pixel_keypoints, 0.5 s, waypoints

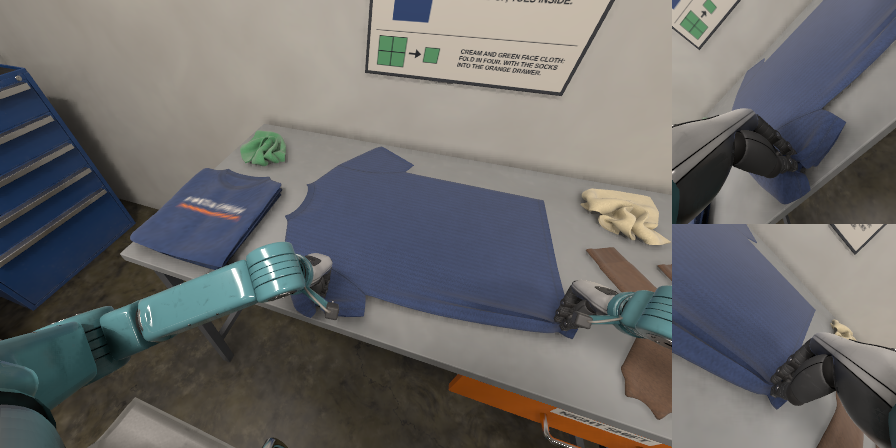R 452 190 568, -1 72 69, 34 -65 68, 0, tips 14 37 125, 22 49 125, 4 50 125. L -36 147 596, -2 74 68, -34 63 -69, 0, tips 15 -39 125, 22 -52 126, 3 -47 124. Base. Head 20 46. Camera 1391, 0 -70 -72

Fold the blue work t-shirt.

R774606448733670443731657446t507541478i495474485m501488493 L476550453473623437476612441t506457476i496528485m503511493 E501500
